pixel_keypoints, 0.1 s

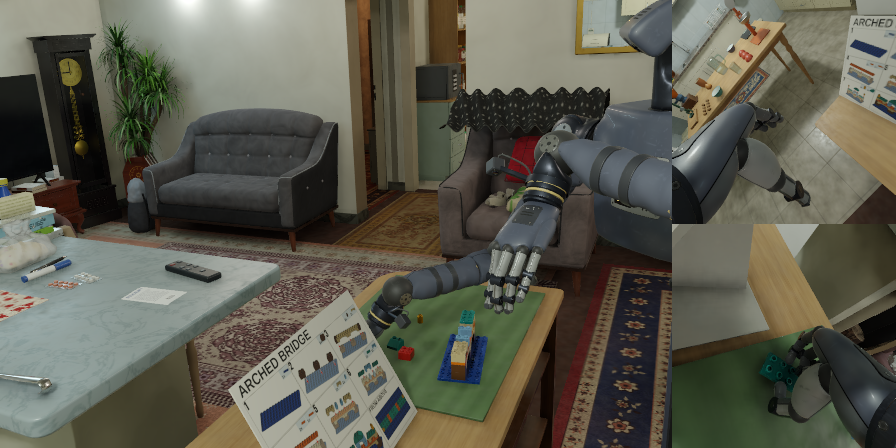R 56 359 1506, 6 96 29, -98 11 -17, 15, tips 18 25 107, 17 67 108, 6 44 69, -10 40 61, -21 40 55. L 273 101 987, 6 96 29, 70 -25 67, 96, tips 15 12 123, 21 -106 124, 4 -106 125, -13 -107 122, -28 -104 102. Base. Camera 792, -6 -96 -29

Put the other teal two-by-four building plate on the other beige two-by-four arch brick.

R537641493544709492534711495t500511495i502487495m500500498r500500498l500500498 L677484500 B500500500
